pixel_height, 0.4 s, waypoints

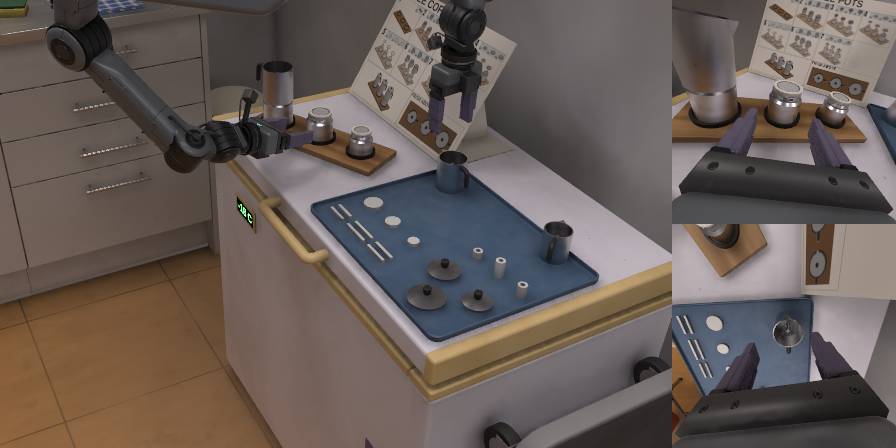R 254 794 1535, 0 100 0, 81 0 59, 74. L -66 888 1648, 69 22 69, 71 0 -70, 72. Base. Camera 951, 2 57 82, 100 -3 0

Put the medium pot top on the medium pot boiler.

R453149093500485500500 L293130063500500500500
